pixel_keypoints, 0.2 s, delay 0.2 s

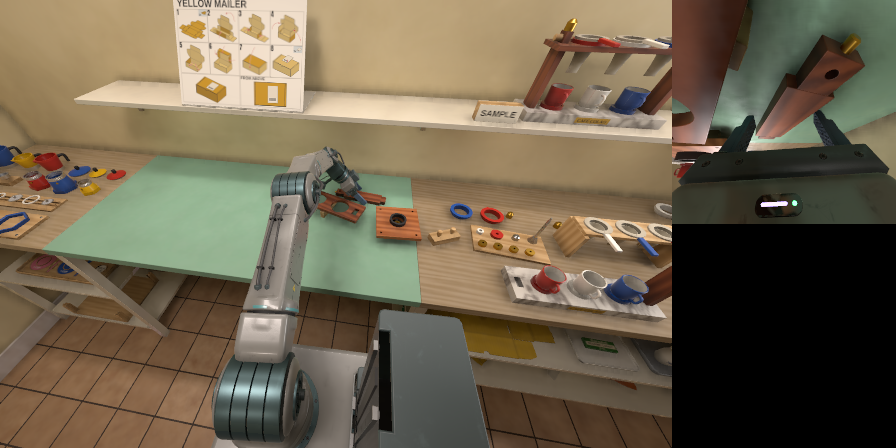R 102 -120 1028, 62 48 62, -15 -70 70, 83. Base. Head -83 46. Camera 1532, 0 -70 -72

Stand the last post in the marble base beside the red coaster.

R506429500526462515522449485
